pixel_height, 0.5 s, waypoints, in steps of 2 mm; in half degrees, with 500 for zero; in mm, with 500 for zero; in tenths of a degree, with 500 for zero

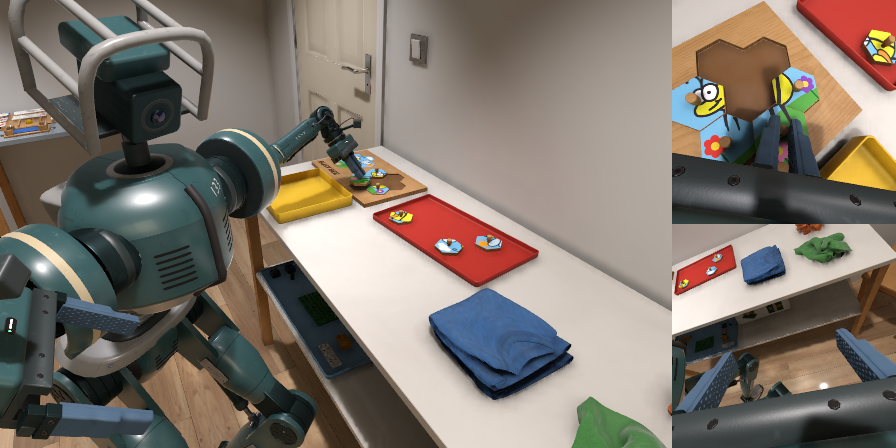R -203 329 307, 68 63 37, 42 9 -91, 110. L 61 594 1335, 56 79 -25, -41 0 -91, 11. Base. Camera 1409, -1 50 86, 100 3 0

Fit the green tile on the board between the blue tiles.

L360176402500500500489
